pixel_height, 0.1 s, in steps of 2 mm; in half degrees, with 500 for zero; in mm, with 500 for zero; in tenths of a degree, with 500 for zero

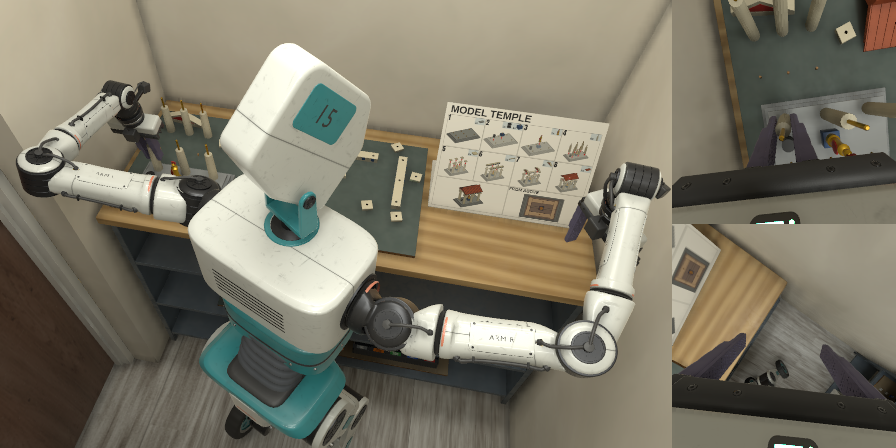R 548 911 606, 9 100 2, 26 0 -97, 128. L -504 1075 1073, 4 98 21, 98 0 -19, 23. Base. Camera 2030, 1 79 61, 100 -2 0

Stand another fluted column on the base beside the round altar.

R588261560 L153153477500500500511 B500500500
